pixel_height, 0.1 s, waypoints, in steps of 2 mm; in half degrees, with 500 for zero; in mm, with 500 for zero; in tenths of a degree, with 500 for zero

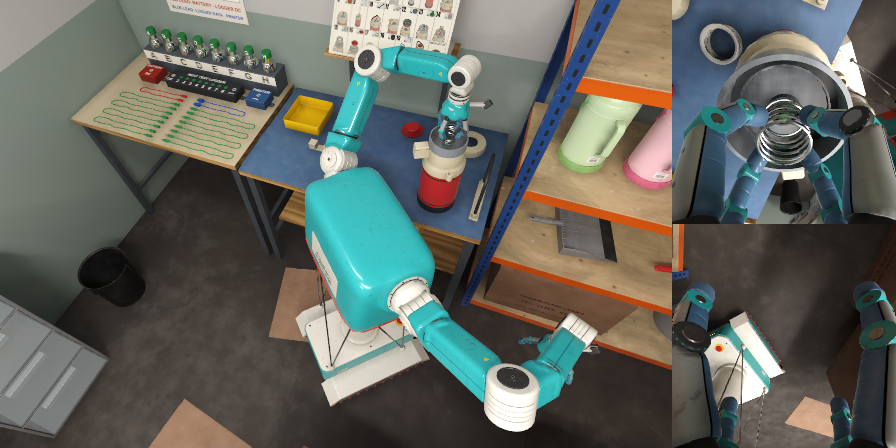R 500 1190 333, 1 100 -2, -76 0 -65, 126, tips 0 -72 124, 72 0 123, 0 73 123, -73 0 123. L 298 922 962, -1 100 0, 66 1 -75, 38, tips 0 25 123, 26 0 122, 0 -26 123, -26 0 122. Base. Camera 2019, -5 82 56, 100 6 0

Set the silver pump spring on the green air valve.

R544360415500500500500t500500500i500500500m500500500r499500499 L449132546500499500485t500492497i489498496m500513495r511498496 B500500500
